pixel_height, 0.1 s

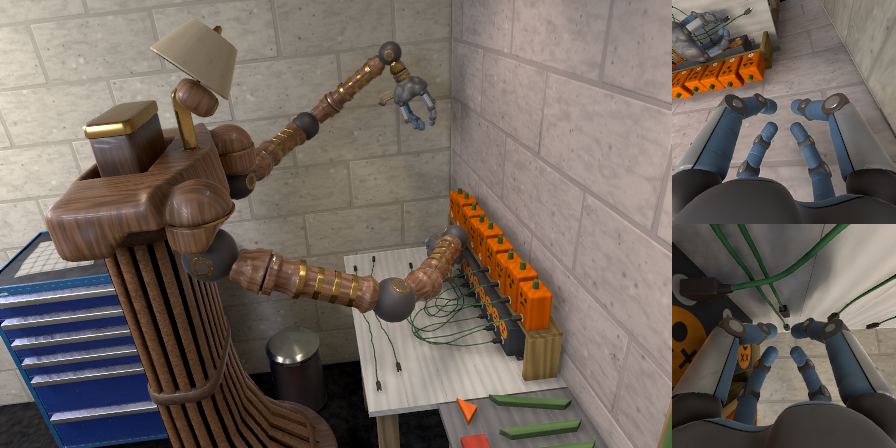R 287 923 1510, -3 68 74, -70 -54 47, 35, tips 0 -27 179, 27 1 179, 0 27 179, -27 0 179. L 289 488 1763, 42 90 -8, -50 31 81, 34, tips 0 27 179, 27 0 178, 0 -27 179, -27 0 179. Base. Camera 986, -5 44 89, 99 10 0

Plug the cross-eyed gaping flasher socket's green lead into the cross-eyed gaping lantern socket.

R438257053500500500499t500500500i500500500m500499500r500500500 L425121498500500500499t500499499i500500500m500500500r500500500 B500500500
